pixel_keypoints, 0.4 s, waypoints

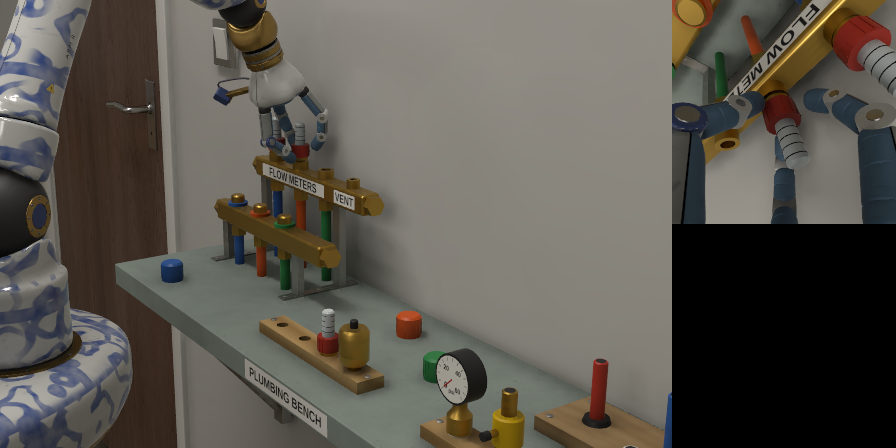R -57 -123 1642, 33 82 47, 60 -57 56, 36, tips 0 -26 146, 24 13 147, -21 13 145. Base. Camera 541, 0 -96 -28

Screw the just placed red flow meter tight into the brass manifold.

R437284500467394493460373507t500499500i500500500m498501501 B500500500
